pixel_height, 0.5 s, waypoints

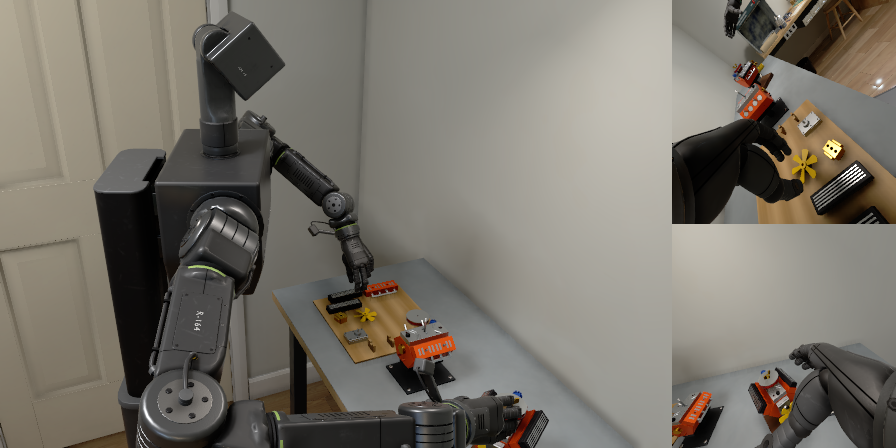R 217 665 718, -2 58 81, 100 -1 3, 81, tips 12 -21 97, 17 101 98, 3 101 98, -11 101 96, -23 96 79. L 68 845 1329, 9 99 4, -43 0 90, 31, tips 13 -17 105, 20 -61 105, 5 -62 105, -8 -34 55, -18 -33 50. Base. Camera 940, 1 45 89, 100 -2 0

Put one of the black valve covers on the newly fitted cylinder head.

R468402275t499501501i500499500m500500501r500500500l500501499 L348278063496500511499t500500500m500500500r500500500l500500500 B500500500
